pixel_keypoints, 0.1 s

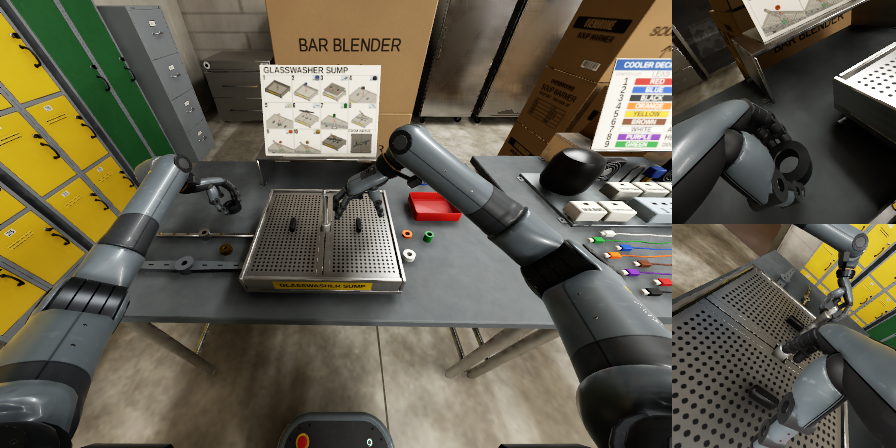R 64 -31 618, 1 71 71, -100 -1 2, 96, tips 17 -13 122, 29 106 123, 6 106 125, -13 40 66. L -357 -65 758, 32 71 63, -19 70 -69, 48, tips 17 -15 123, 26 -79 125, 6 -79 125, -13 -42 56. Base. Head 0 45. Camera 554, 0 -71 -71

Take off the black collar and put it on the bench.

R525426500541482500503481500t500510502i499489502m500487500r500500500 L372432517392483522400468508t502476495i499512498m500513497r500500500 B500500500 E501500
